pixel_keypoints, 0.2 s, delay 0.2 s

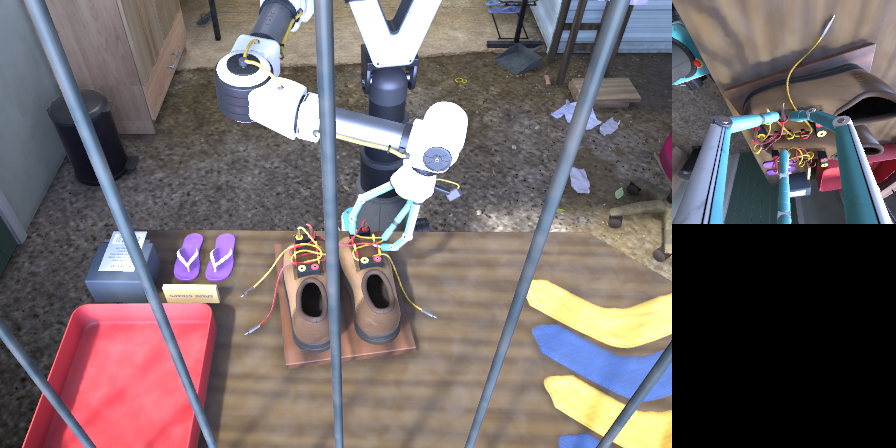R 94 32 1229, -33 68 65, -59 40 -71, 48, tips 0 -15 200, 14 7 199, -52 30 199. Base. Camera 1835, -2 -69 -72

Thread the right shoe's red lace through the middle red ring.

R573474511553520511533539506t500500500i500500500m501500500 B500500500
